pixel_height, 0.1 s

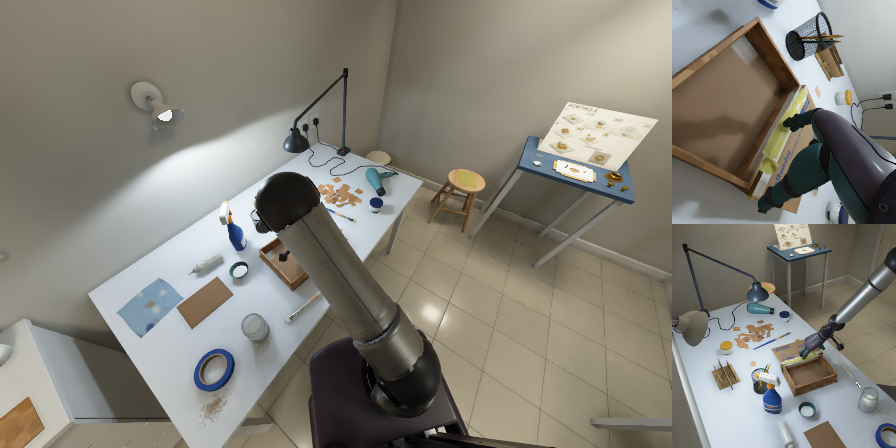R -104 762 534, 39 91 11, -65 19 74, 96, tips 15 -13 123, 24 105 124, 7 107 125, -10 40 66, -22 39 59. Base. Camera 849, 0 76 65, 100 0 0

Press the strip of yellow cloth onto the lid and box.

R310248074500500500500t500500500i500501500m500499500r500500500l500500500 B500500500
